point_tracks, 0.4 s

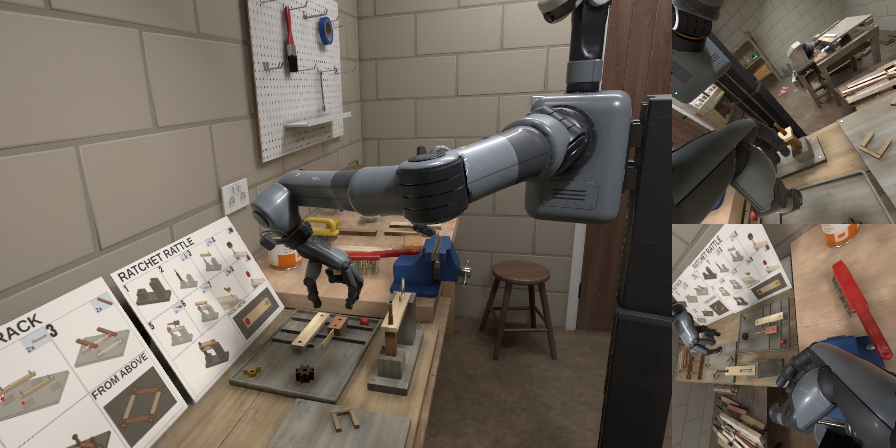R 240 -10 1167, 13 54 -83, -63 69 35, 23, tips 17 27 123, 25 67 125, 6 67 124, -14 67 121. L -5 154 917, 8 96 27, -99 5 10, 47, tips 17 -15 123, 26 -78 125, 6 -79 125, -13 -40 67. Base. Camera 538, -5 -96 -28
0: (415.7, 195.9, 1.267)
1: (434.8, 213.0, 1.159)
2: (422.9, 224.9, 1.174)
3: (0.017, 0.027, 0.123)
4: (0.025, 0.067, 0.125)
5: (0.006, 0.067, 0.124)
6: (-0.014, 0.067, 0.121)
10: (327.5, 242.9, 0.885)
11: (315.8, 300.1, 0.921)
12: (349.1, 298.9, 0.914)
13: (0.017, -0.015, 0.123)
14: (0.026, -0.078, 0.125)
15: (0.006, -0.079, 0.125)
16: (-0.013, -0.040, 0.067)
base: (0.000, 0.000, 0.000)

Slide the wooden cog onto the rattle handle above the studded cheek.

0: (415.6, 195.6, 1.267)
1: (434.8, 212.7, 1.159)
2: (422.8, 224.6, 1.175)
3: (0.017, 0.028, 0.123)
6: (-0.015, 0.068, 0.121)
10: (299.7, 284.9, 0.896)
11: (287.3, 340.7, 0.927)
12: (320.5, 338.4, 0.930)
13: (0.017, -0.014, 0.123)
14: (0.027, -0.079, 0.125)
16: (-0.013, -0.041, 0.066)
